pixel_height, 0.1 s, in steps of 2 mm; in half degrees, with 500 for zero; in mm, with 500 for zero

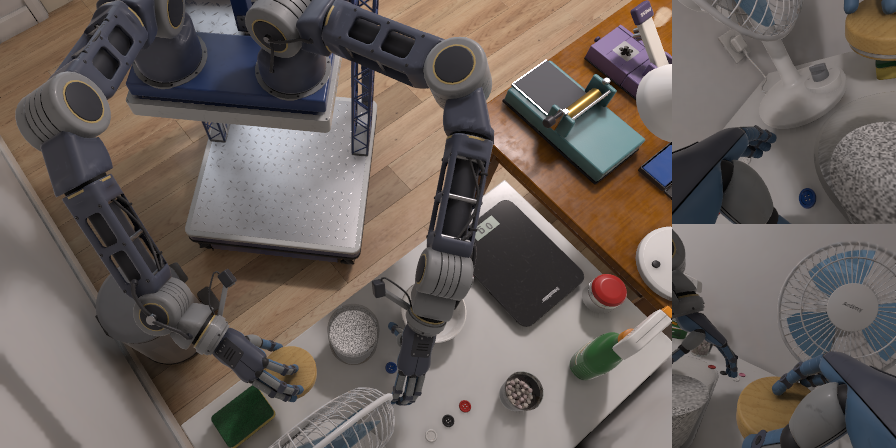R -107 929 170, 67 75 -2, 50 -46 -74, 59, tips 13 2 105, 17 57 104, 4 91 105, -11 94 100. L 72 1002 182, -32 95 1, 0 -1 100, 81, tips 12 24 95, 17 -102 96, 3 -102 97, -11 -103 94. Camera 1900, -2 91 41, 100 3 0

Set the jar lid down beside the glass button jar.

R292365469517501504485t500534494i500499500m500475499r503489502 L391362449t500500500i500500500m500499500r500500500
